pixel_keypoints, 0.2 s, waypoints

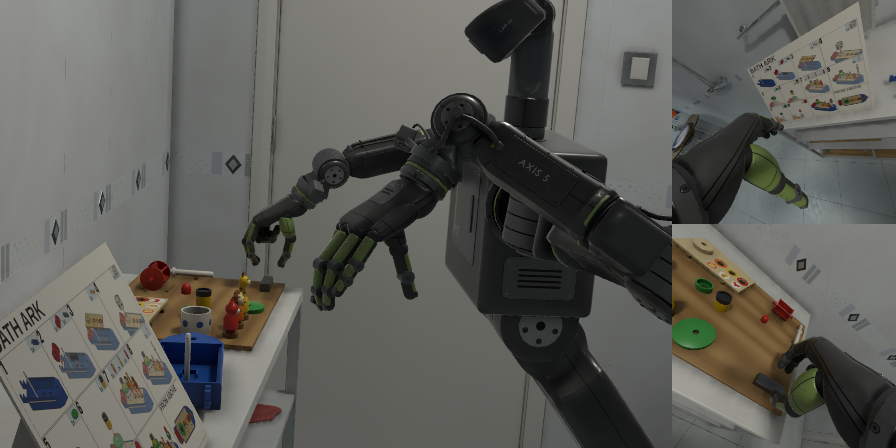R -134 71 2238, -10 97 21, -99 -11 4, 35, tips 15 22 124, 23 72 125, 6 72 125, -10 40 67, -21 39 60. L 35 80 1302, -6 98 20, 90 -4 42, 96, tips 15 12 123, 21 -106 124, 4 -106 125, -13 -107 122, -28 -104 102. Base. Camera 613, 6 -98 -21

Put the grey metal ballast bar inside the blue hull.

R441472505450562505420557505t500500500i500500500m500500501r500500499l500501499 L535450500 B500500500
